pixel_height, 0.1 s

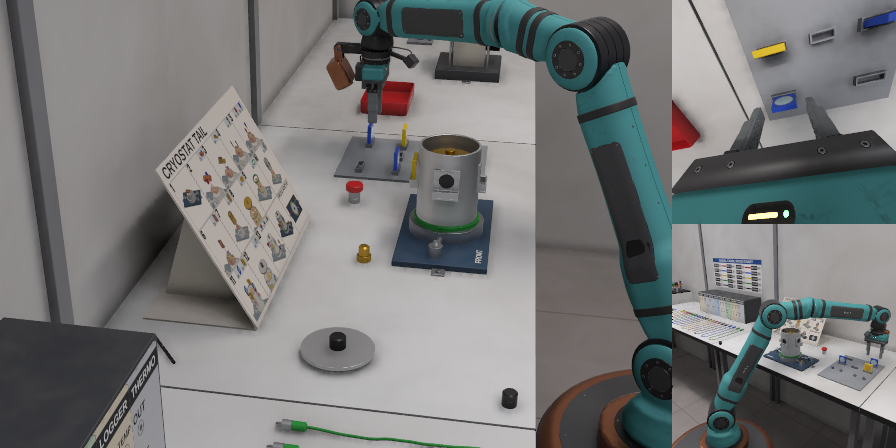R 94 748 2132, 0 100 0, -19 0 -98, 58. Camera 827, 0 44 90, 100 -1 0

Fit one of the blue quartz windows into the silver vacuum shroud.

R373122054
